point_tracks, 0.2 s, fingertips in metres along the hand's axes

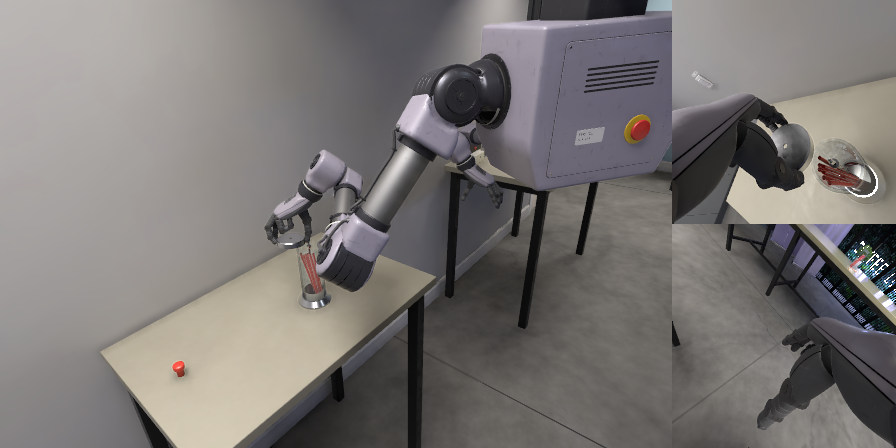R 511 -85 1493, 5 87 50, 93 14 -35, 96, tips 15 -12 123, 26 105 124, 5 106 125, -16 106 122, -40 102 103. L -118 37 1133, 4 92 39, 99 0 -10, 72, tips 15 -7 124, 25 -95 127, 5 -92 125, -12 -43 55, -28 -40 51. Base. Camera 763, -8 -89 -45
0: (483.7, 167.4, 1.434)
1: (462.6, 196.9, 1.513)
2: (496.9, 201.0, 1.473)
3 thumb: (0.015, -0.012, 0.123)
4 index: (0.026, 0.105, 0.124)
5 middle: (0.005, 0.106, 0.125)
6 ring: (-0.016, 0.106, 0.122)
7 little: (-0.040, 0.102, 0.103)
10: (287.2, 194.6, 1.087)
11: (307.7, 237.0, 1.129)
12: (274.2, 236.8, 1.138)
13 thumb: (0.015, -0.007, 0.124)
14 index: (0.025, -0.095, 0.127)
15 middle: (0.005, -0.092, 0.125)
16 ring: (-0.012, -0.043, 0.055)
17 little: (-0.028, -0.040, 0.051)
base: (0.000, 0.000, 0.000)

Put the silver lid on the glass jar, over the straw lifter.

0: (483.7, 167.4, 1.433)
1: (462.6, 197.0, 1.513)
2: (496.9, 201.1, 1.473)
10: (294.4, 190.4, 1.090)
11: (313.1, 231.6, 1.137)
12: (285.3, 231.9, 1.146)
13 thumb: (0.015, -0.018, 0.124)
15 middle: (0.005, -0.080, 0.124)
17 little: (-0.027, -0.039, 0.051)
